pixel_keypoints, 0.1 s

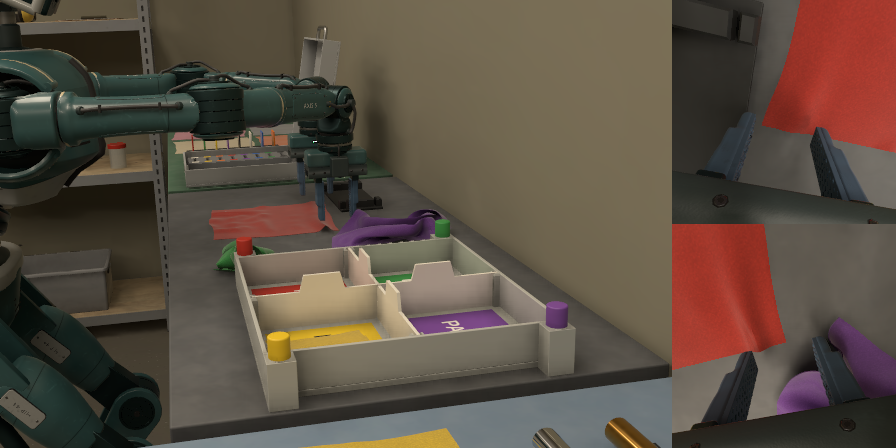R 2 -22 1527, 3 96 27, 98 -8 18, 50. L -43 -77 1747, 3 97 26, -98 8 -18, 50. Base. Camera 401, -4 -97 -25

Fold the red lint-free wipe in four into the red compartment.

R497374497482470497518466497 L478352497464436498495433498 B500500500
